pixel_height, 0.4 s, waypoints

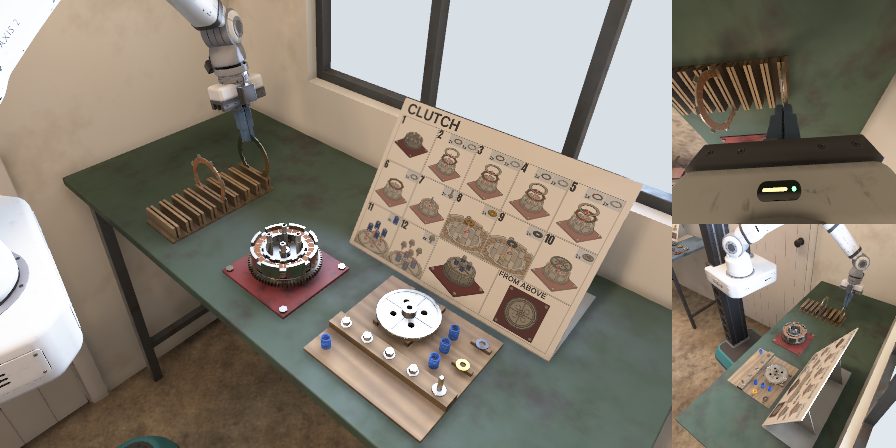R -190 548 1005, 16 98 -15, 69 0 73, 1. Camera 672, 0 62 78, 100 -1 0

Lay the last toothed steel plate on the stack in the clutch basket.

R256115185500500500499
